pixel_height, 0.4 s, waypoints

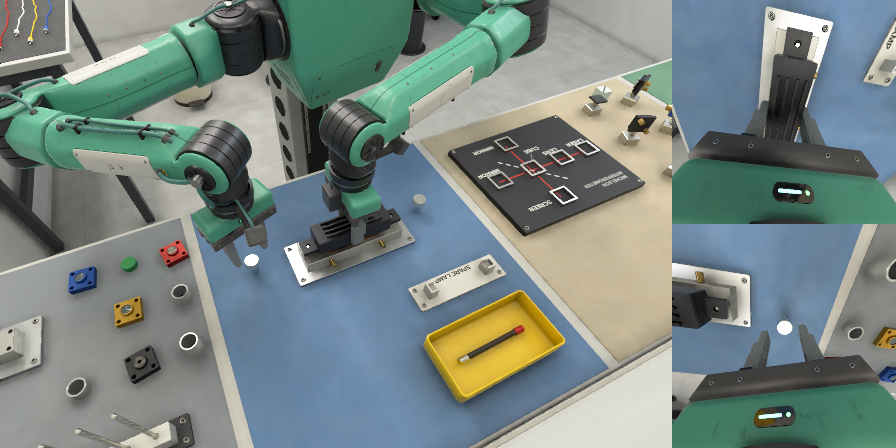R -154 534 365, 1 100 0, -74 1 -68, 43. L 19 543 420, 0 100 0, 41 0 -91, 44. Base. Camera 606, -1 79 62, 100 1 0

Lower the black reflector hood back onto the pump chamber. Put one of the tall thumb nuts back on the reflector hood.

R247249072500501500500 L350229052501500499494 B500500500
